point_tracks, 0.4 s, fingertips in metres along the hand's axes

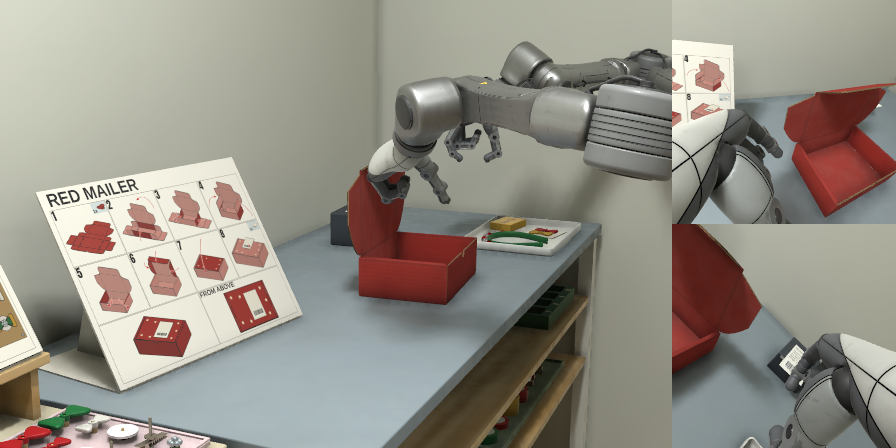R 295 -137 2067, 0 98 21, -99 -3 16, 26, tips 15 21 122, 17 80 123, 7 47 80, -11 44 71. L 128 -47 1555, 43 62 65, 85 -2 -53, 58, tips 10 0 134, 16 -102 135, 7 -47 80, -11 -43 71. Camera 1259, 0 -98 -21
0: (473.8, 103.4, 2.042)
1: (483.3, 159.7, 2.063)
2: (461.5, 159.3, 2.070)
3 thumb: (0.015, 0.021, 0.122)
4 index: (0.017, 0.080, 0.123)
5 middle: (0.007, 0.047, 0.080)
6 ring: (-0.011, 0.044, 0.071)
10: (385.3, 143.6, 1.477)
11: (436.1, 193.0, 1.535)
12: (393.2, 194.7, 1.576)
13 thumb: (0.010, 0.000, 0.134)
14 index: (0.016, -0.102, 0.135)
15 middle: (0.007, -0.047, 0.080)
16 ring: (-0.011, -0.043, 0.071)

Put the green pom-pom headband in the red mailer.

0: (474.1, 103.3, 2.043)
1: (485.2, 159.6, 2.063)
2: (460.1, 159.1, 2.072)
3 thumb: (0.013, 0.013, 0.129)
4 index: (0.018, 0.092, 0.132)
5 middle: (0.006, 0.049, 0.097)
10: (385.6, 143.7, 1.477)
11: (436.4, 193.1, 1.534)
12: (393.5, 194.8, 1.576)
14 index: (0.017, -0.101, 0.135)
